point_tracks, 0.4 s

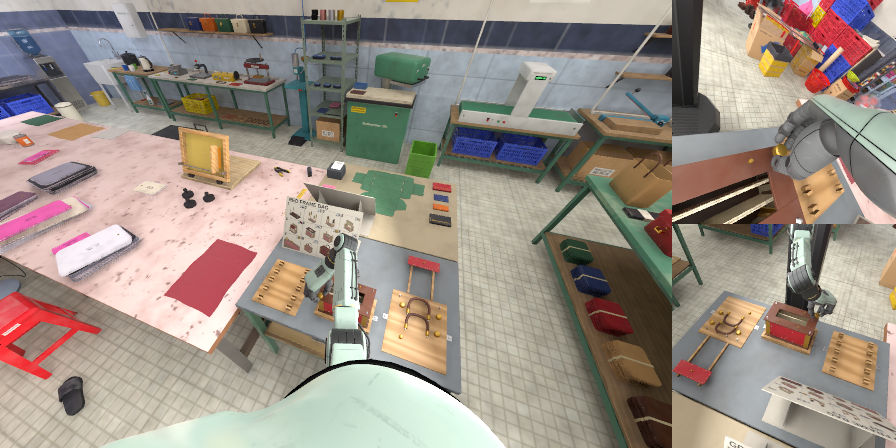R -65 287 914, 0 70 72, -89 33 -32, 20, tips 19 36 149, 31 75 150, 8 75 150, -13 48 80. Base. Head 23 46. Camera 1011, 0 -70 -72
0: (317.5, 278.1, 0.828)
1: (323.6, 291.3, 0.920)
2: (314.7, 295.5, 0.907)
3: (0.019, 0.036, 0.149)
4: (0.031, 0.075, 0.150)
5: (0.008, 0.075, 0.150)
6: (-0.013, 0.048, 0.080)
base: (0.000, 0.000, 0.000)
head: (0.401, 0.798)

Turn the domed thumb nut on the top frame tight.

0: (317.4, 278.2, 0.828)
1: (321.8, 293.4, 0.914)
2: (316.6, 293.6, 0.914)
3: (0.021, 0.053, 0.144)
4: (0.029, 0.066, 0.148)
5: (0.007, 0.066, 0.147)
6: (-0.013, 0.048, 0.076)
